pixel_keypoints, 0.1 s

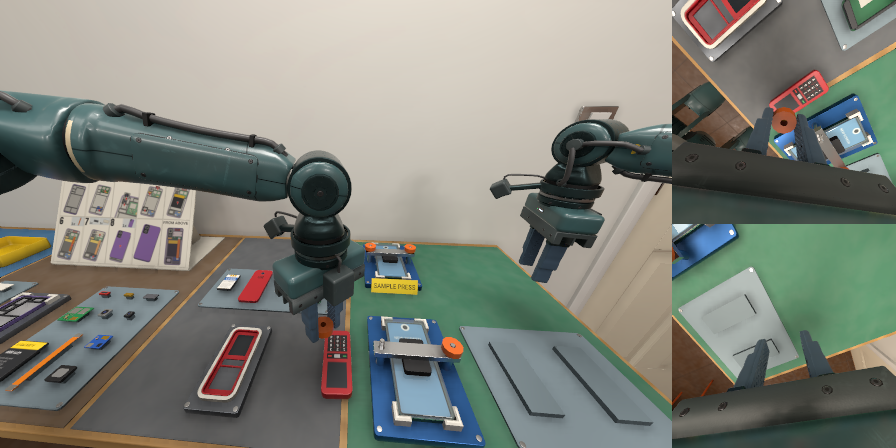R 355 76 401, 0 91 42, 29 -40 87, 41. L -19 146 326, 0 91 42, 78 -26 57, 28. Base. Camera 1207, 0 -90 -43

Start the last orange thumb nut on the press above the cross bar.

R723467500704577500688548500 L523537513524635493516647533
